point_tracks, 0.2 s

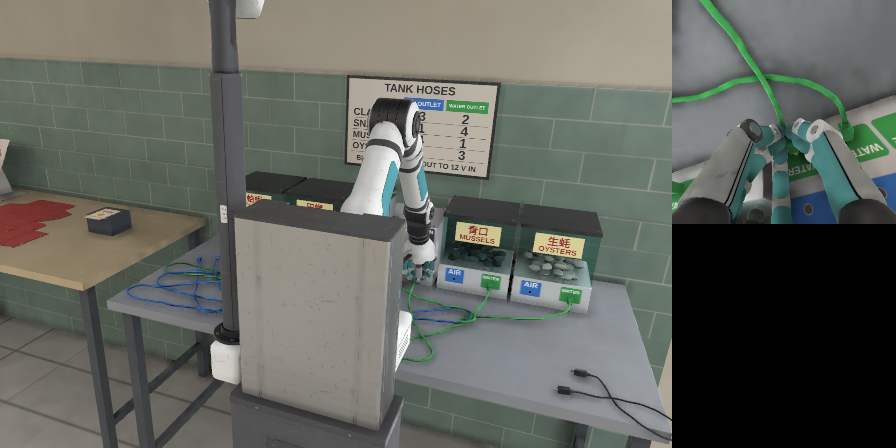R 257 164 1637, 9 80 60, 12 -60 79, 12, tips 0 -11 146, 13 -2 146, 13 11 146, -12 8 146, -5 -2 143. Base. Camera 751, 2 -94 -34
0: (417.8, 246.0, 1.566)
1: (417.6, 279.3, 1.624)
2: (417.6, 272.3, 1.650)
3: (0.000, -0.011, 0.146)
4: (0.013, -0.002, 0.146)
5: (0.013, 0.011, 0.146)
6: (-0.012, 0.008, 0.146)
7: (-0.005, -0.002, 0.143)
base: (0.000, 0.000, 0.000)

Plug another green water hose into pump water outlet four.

0: (417.8, 245.7, 1.564)
1: (418.0, 276.6, 1.632)
2: (417.9, 272.0, 1.648)
3: (0.000, 0.003, 0.137)
4: (-0.008, 0.003, 0.132)
5: (-0.003, -0.004, 0.133)
6: (0.005, -0.007, 0.132)
7: (0.009, 0.003, 0.132)
